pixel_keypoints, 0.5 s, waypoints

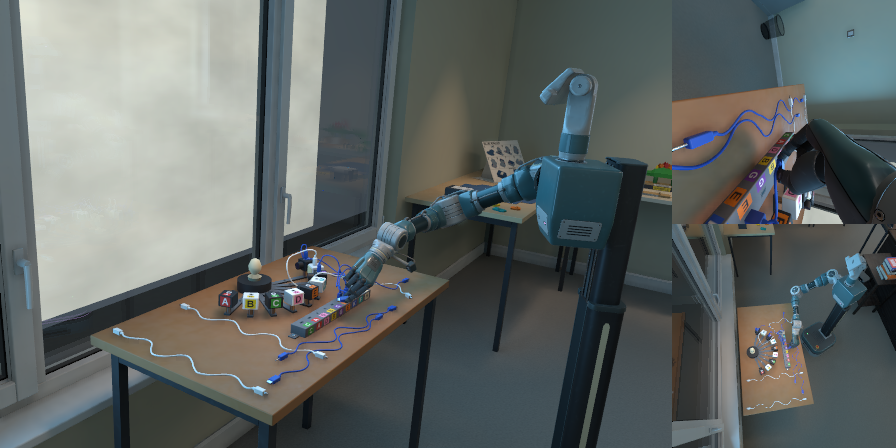R 38 211 1684, -65 71 28, -14 26 -96, 3, tips 9 34 124, 17 58 126, 6 45 63, -10 43 56, -22 42 51. Base. Camera 714, 7 -96 -26

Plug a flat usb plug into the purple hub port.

R555599506523638494524641499t510528489i504473488m500500500r500500500l501499501 B500500500
